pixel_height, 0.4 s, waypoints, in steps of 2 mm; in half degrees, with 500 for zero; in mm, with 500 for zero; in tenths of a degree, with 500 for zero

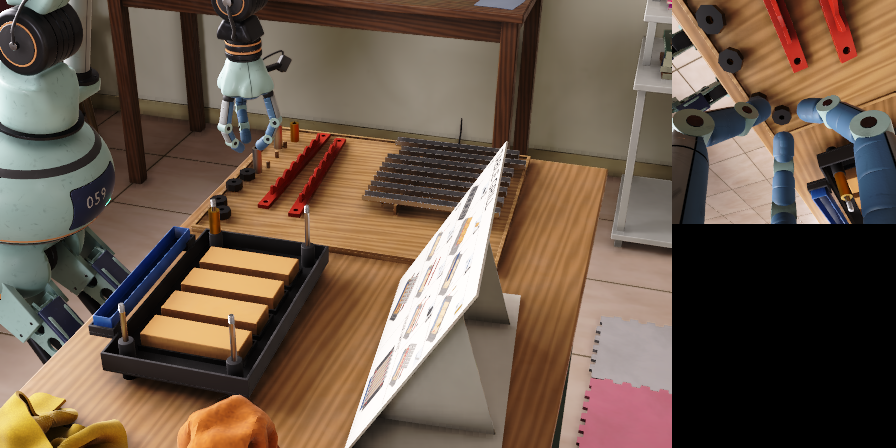R -153 673 1510, 0 100 -1, 29 -1 -96, 24, tips 0 -20 146, 17 10 146, -18 10 146. Base. Camera 1585, 0 48 87, 100 1 0

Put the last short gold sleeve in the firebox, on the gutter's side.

R272115450501552500499t500500500i500500500m501500500 B500500500
